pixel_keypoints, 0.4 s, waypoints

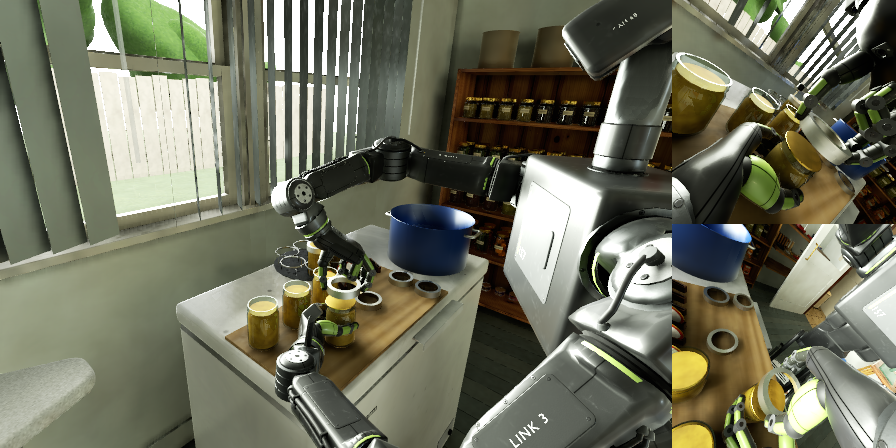R 15 129 763, -4 94 34, 100 1 9, 65, tips 15 8 124, 24 88 125, 6 89 125, -10 43 56, -22 42 51. L 12 208 791, 73 2 68, 65 29 -71, 59, tips 16 -10 125, 21 -84 125, 4 -85 125, -13 -85 122, -28 -82 109. Base. Camera 527, 4 -94 -34

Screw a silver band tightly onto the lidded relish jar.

R507525511488602512519601510t501527496i499487500m500486498r499500500l501499501 L461653500515648507495628493t501463492i500519497m500513498r500504500l500501500 B500500500
